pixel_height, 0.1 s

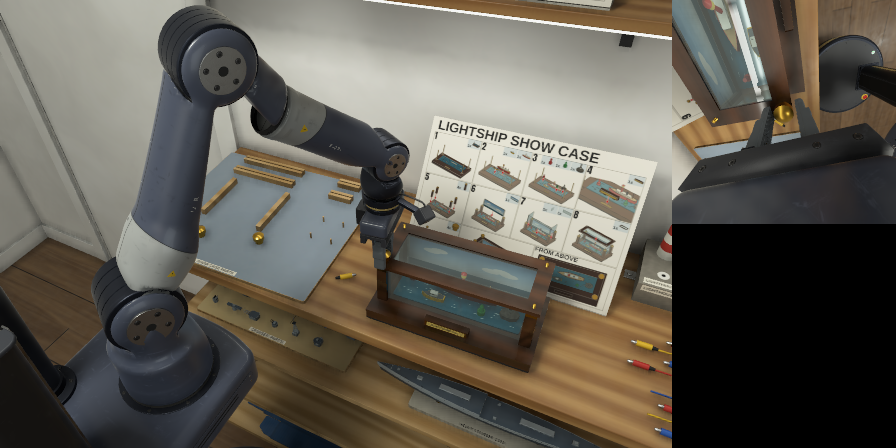R 42 735 749, 1 100 0, -37 0 -93, 33. Base. Camera 877, -4 66 75, 100 6 0

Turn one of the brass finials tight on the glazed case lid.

R383254141500442501500 B500500500
